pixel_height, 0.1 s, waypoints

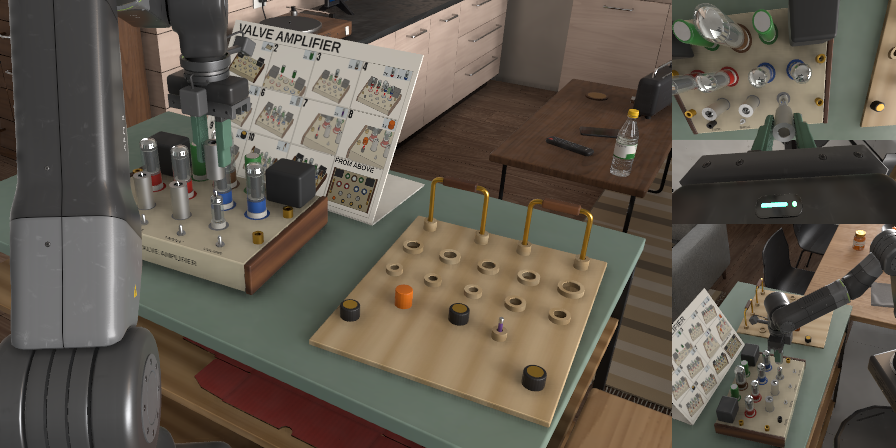R -179 434 967, 0 100 0, 89 0 -45, 27. Base. Camera 610, 0 49 87, 100 -1 0

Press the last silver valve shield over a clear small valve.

R213154176500499499473 B500500500
